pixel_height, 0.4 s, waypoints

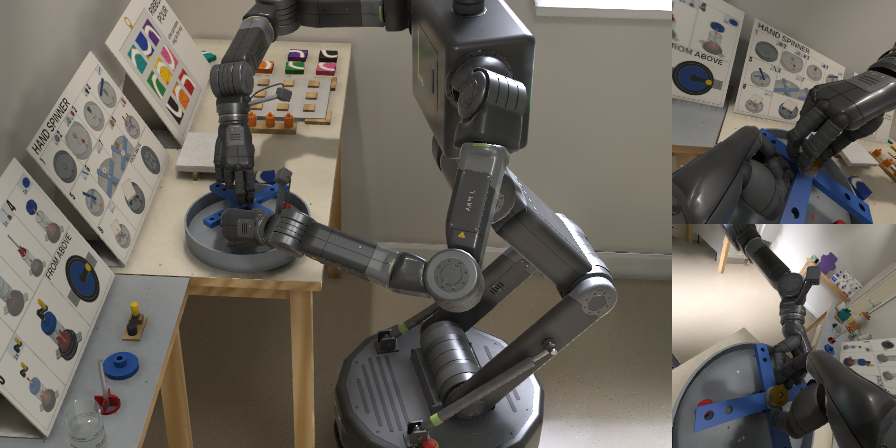R -179 1052 1620, 0 100 1, 9 1 -100, 34, tips 15 22 124, 24 71 126, 6 72 126, -10 40 65, -22 40 58. L -179 1089 1587, 0 50 86, 100 0 0, 0, tips 21 -44 80, 19 -38 120, 6 -44 74, -10 -41 66, -22 -39 60. Base. Camera 1162, 0 57 82, 100 0 0

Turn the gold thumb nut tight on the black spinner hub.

R244191110500408499489t500505500i500494500m500495500r500500501l501499501 L244215073t500500500i500500501m500500500r500501500l500500500 B500500500
